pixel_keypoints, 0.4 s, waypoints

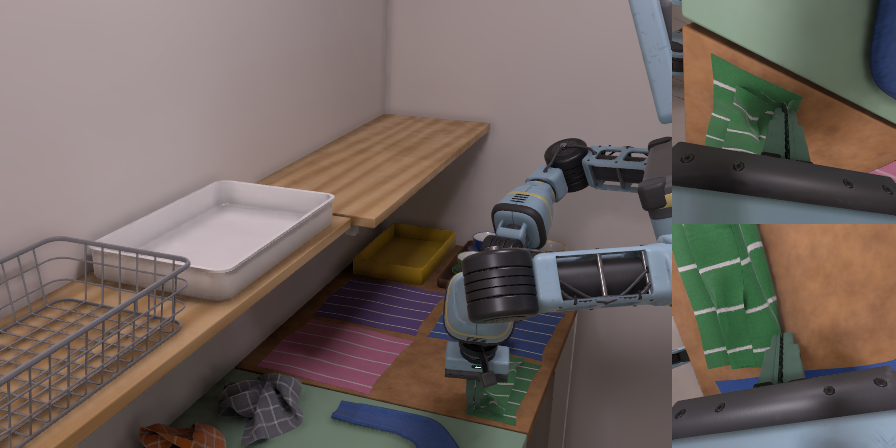R 320 266 1755, -11 99 8, -92 -13 38, 2. L 257 329 1574, 3 84 55, -99 -6 16, 2. Base. Camera 842, 0 -94 -33

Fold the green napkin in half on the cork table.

R659594497659681496645678498 L639677496627748497642751497 B500500500
